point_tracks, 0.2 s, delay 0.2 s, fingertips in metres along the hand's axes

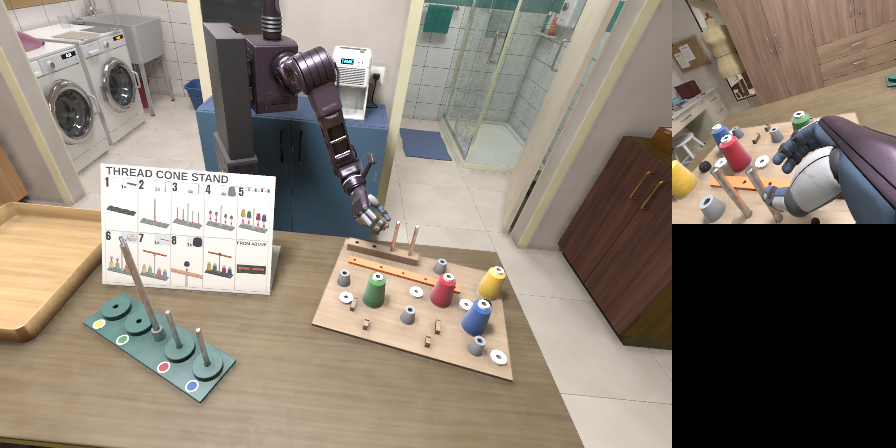R 129 -6 912, 76 64 12, -36 56 -75, 22, tips 13 22 104, 20 57 105, 5 56 105, -8 34 55, -18 33 50. Base. Camera 1516, 7 -79 -61
0: (349.6, 191.1, 0.898)
1: (386.2, 216.4, 0.928)
2: (382.2, 225.3, 0.896)
3 thumb: (0.013, 0.022, 0.104)
4 index: (0.020, 0.057, 0.105)
5 middle: (0.005, 0.056, 0.105)
6 ring: (-0.008, 0.034, 0.055)
7 little: (-0.018, 0.033, 0.050)
base: (0.000, 0.000, 0.000)

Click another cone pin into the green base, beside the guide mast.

0: (350.3, 193.8, 0.905)
1: (386.5, 218.8, 0.935)
2: (382.6, 227.7, 0.903)
3 thumb: (0.012, 0.022, 0.104)
4 index: (0.020, 0.057, 0.106)
5 middle: (0.005, 0.057, 0.105)
7 little: (-0.018, 0.033, 0.049)
